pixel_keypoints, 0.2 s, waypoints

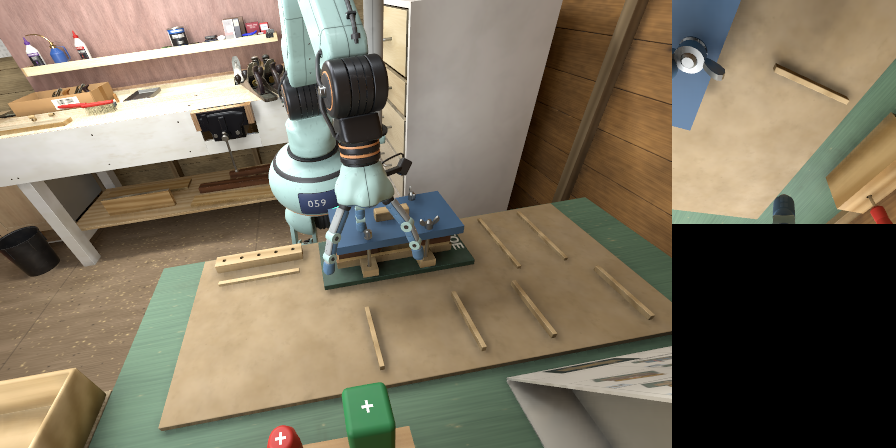R 56 38 541, 13 88 46, 10 45 -89, 142, tips 0 -77 148, 71 41 146, -71 41 147. Base. Camera 522, -11 -79 -61

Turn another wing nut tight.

R546439465541506473564586465t500493498i500500500m500500500 B500500500
